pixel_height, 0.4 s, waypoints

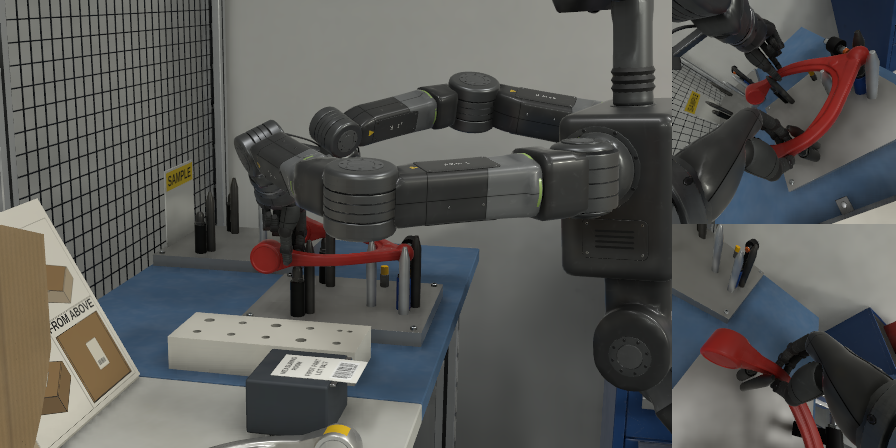R 20 433 1789, 0 100 -2, 34 2 94, 12, tips 19 30 124, 24 59 125, 6 55 125, -10 42 56, -22 41 51. L -75 432 1606, 0 100 -1, -22 -1 -97, 18, tips 14 -31 124, 23 -62 126, 6 -66 124, -11 -43 56, -22 -42 51. Base. Camera 562, 0 23 97, 100 0 0

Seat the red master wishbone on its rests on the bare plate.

R345229129500500500506t500496500i500504500m500504500r500500500l500500500 L289254130500500500507t500504500i500496500m500496500r500500500l501501501
